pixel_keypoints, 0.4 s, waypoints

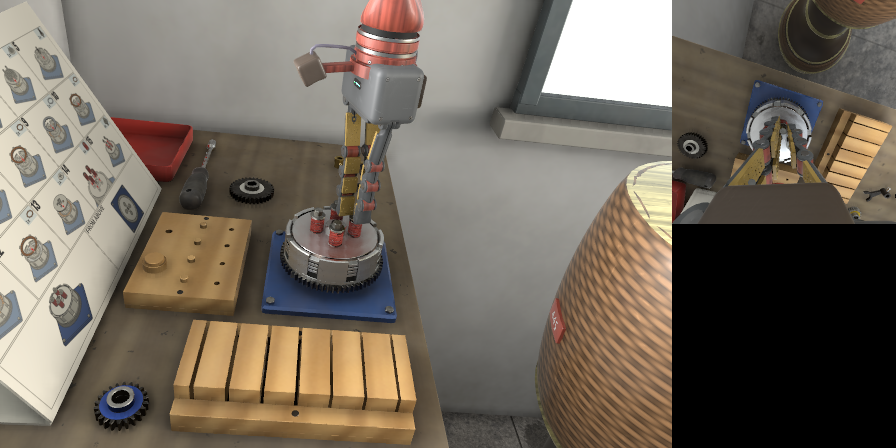R 29 -24 631, -12 83 54, 35 55 -76, 11. Base. Camera 1256, 12 -83 -55

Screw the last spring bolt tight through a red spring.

R538328498516457500531479497 B500500500
